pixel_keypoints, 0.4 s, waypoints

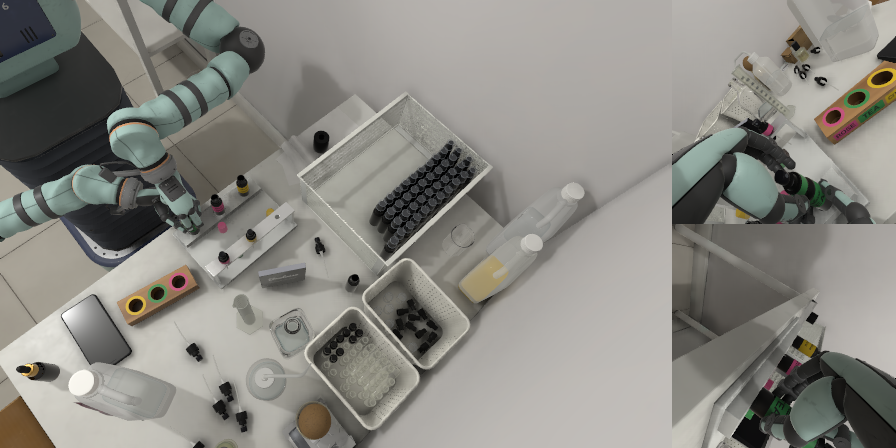R -312 -2 928, 63 77 8, 72 -62 32, 17, tips 13 22 105, 18 52 106, 5 51 105. L -306 -13 885, -9 39 92, -70 -68 22, 28, tips 13 -19 105, 21 -60 106, 5 -60 105. Base. Camera 928, 9 -38 -92

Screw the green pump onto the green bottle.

R318432500350502503359492497t504531487i500483493m500486493 L334449501344480499354496504t500494500i500509500m500508500 B500500500
